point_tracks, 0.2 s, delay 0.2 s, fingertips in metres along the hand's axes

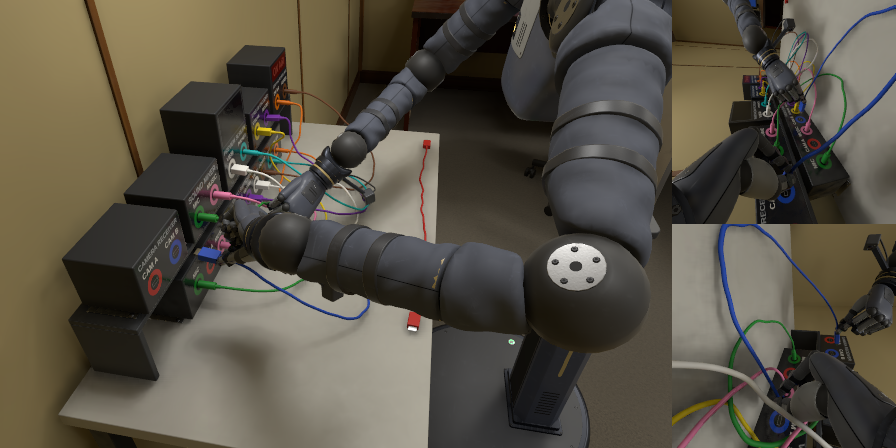R -128 9 987, -75 46 49, -18 56 -81, 0, tips 14 39 125, 16 55 127, 7 44 66, -10 42 59, -21 41 53. L -170 48 756, -73 43 53, -16 65 -75, 0, tips 15 -38 125, 17 -54 126, 6 -44 67, -10 -42 60, -22 -40 55. Base. Camera 673, 0 -79 -61
0: (314.7, 199.4, 0.929)
1: (273.4, 224.8, 0.995)
2: (270.6, 230.4, 0.979)
3 thumb: (0.014, 0.039, 0.125)
4 index: (0.016, 0.055, 0.127)
5 middle: (0.007, 0.044, 0.066)
6 ring: (-0.010, 0.042, 0.059)
7 little: (-0.021, 0.041, 0.053)
10: (277.5, 220.9, 0.693)
11: (223.9, 258.5, 0.749)
12: (228.1, 249.6, 0.764)
13 thumb: (0.015, -0.038, 0.125)
14 index: (0.017, -0.054, 0.126)
15 middle: (0.006, -0.044, 0.067)
16 ring: (-0.010, -0.042, 0.060)
17 little: (-0.022, -0.040, 0.055)
base: (0.000, 0.000, 0.000)

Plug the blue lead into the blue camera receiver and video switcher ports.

0: (308.0, 198.0, 0.936)
1: (267.5, 223.4, 1.003)
2: (264.6, 228.9, 0.986)
3 thumb: (0.015, 0.047, 0.123)
4 index: (0.017, 0.047, 0.124)
5 middle: (0.007, 0.044, 0.067)
6 ring: (-0.010, 0.042, 0.060)
7 little: (-0.021, 0.041, 0.055)
10: (271.2, 219.1, 0.696)
11: (218.7, 255.9, 0.754)
12: (223.2, 247.2, 0.769)
13 thumb: (0.015, -0.045, 0.123)
14 index: (0.018, -0.046, 0.124)
16 ring: (-0.010, -0.041, 0.059)
17 little: (-0.021, -0.040, 0.055)
